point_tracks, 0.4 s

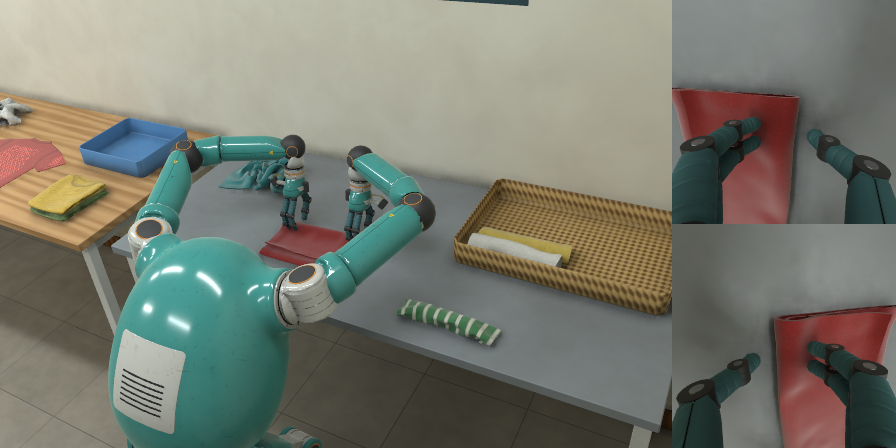R 72 30 1928, 2 88 48, -50 43 -75, 51, tips 0 -35 145, 12 33 147, -12 34 147. L -113 -11 2023, 4 88 48, 50 -43 75, 51, tips 0 34 145, 12 -33 147, -12 -33 147. Base. Camera 1153, -10 -82 -56
0: (359.9, 195.8, 1.870)
1: (366.0, 228.1, 1.954)
2: (354.2, 239.1, 1.901)
3: (0.000, -0.035, 0.145)
4: (0.012, 0.033, 0.147)
5: (-0.012, 0.034, 0.147)
10: (294.5, 183.0, 1.966)
11: (303.5, 214.4, 2.050)
12: (290.8, 224.4, 1.997)
13: (0.000, 0.034, 0.145)
14: (0.012, -0.033, 0.147)
15: (-0.012, -0.033, 0.147)
base: (0.000, 0.000, 0.000)

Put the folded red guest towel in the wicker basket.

0: (359.9, 196.8, 1.872)
1: (366.1, 228.9, 1.956)
2: (354.2, 240.0, 1.903)
3: (0.000, -0.034, 0.145)
4: (0.012, 0.034, 0.147)
5: (-0.012, 0.033, 0.147)
10: (294.6, 183.8, 1.967)
11: (303.7, 215.0, 2.051)
12: (290.9, 225.2, 1.998)
